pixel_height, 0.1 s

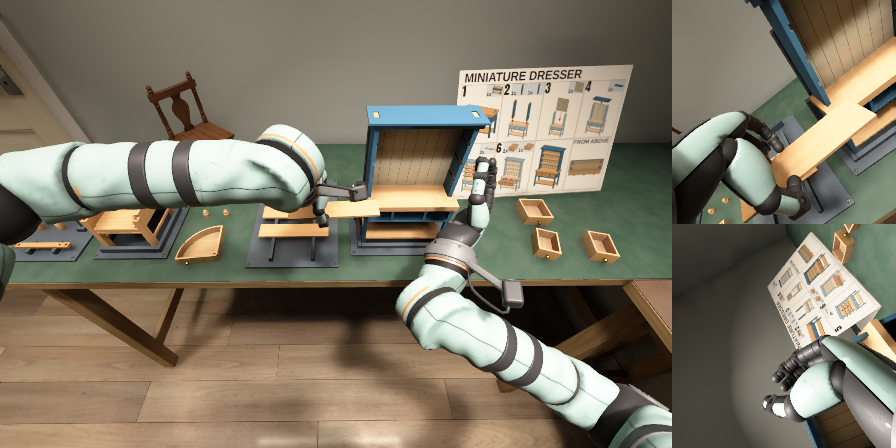R 198 234 306, 6 -84 54, 58 47 67, 16, tips 13 25 105, 18 53 105, 3 53 105. L -18 359 345, 18 98 3, 4 3 -100, 20, tips 14 -16 91, 14 -60 92, 5 -37 53. Base. Camera 522, 0 75 66, 100 0 0

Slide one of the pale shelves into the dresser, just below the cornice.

R473171281499503467499t500500500i500500500m500500500 L324209163500500500485t500490497i502511496m500500501 B500500500
